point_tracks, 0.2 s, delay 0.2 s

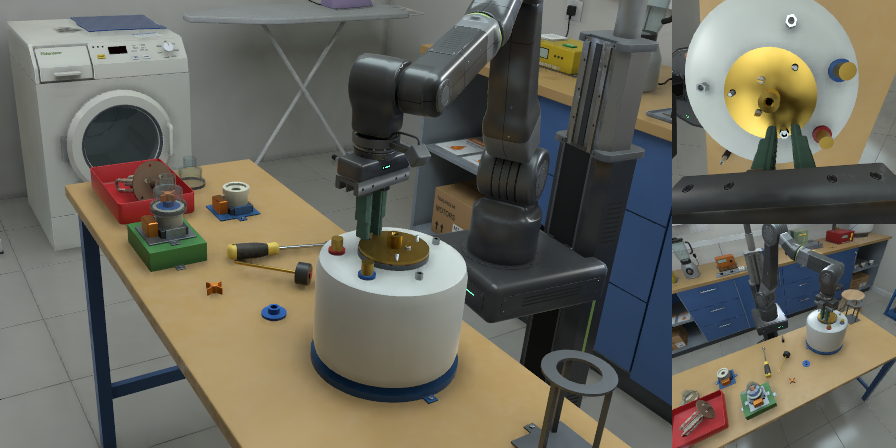R 50 7 1151, -5 91 42, -72 26 -65, 16. Camera 698, 5 -91 -42
0: (373.9, 152.5, 1.101)
1: (376.3, 224.3, 1.163)
2: (360.0, 230.5, 1.140)

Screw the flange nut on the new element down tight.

0: (373.6, 152.6, 1.101)
1: (365.7, 222.4, 1.168)
2: (370.0, 232.6, 1.135)
